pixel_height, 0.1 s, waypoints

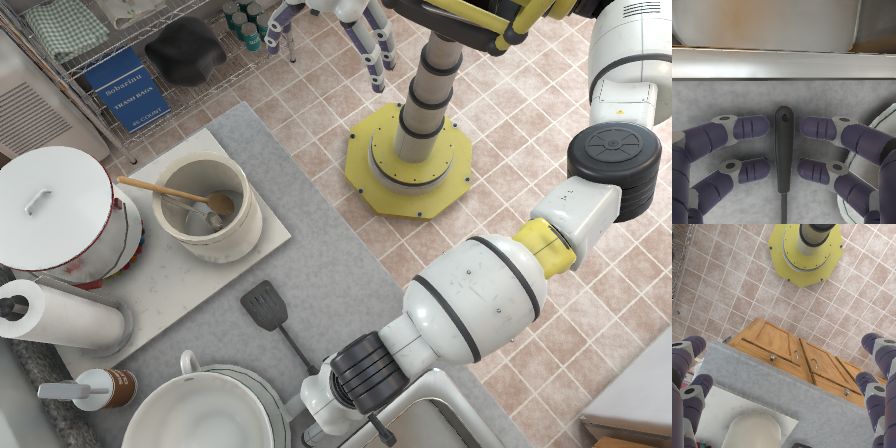R -13 771 628, 0 100 0, 92 0 -40, 202, tips 29 -117 235, 29 116 235, -29 116 235, -29 -116 235. L -12 995 -32, -17 98 -13, -77 -21 -60, 34, tips 29 30 210, 29 -30 211, -29 -29 211, -29 30 211. Camera 999, 0 95 32, 100 0 0

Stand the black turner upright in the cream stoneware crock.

R330052228 L330396003500500499498t500496500i500502500m500502500r500498500
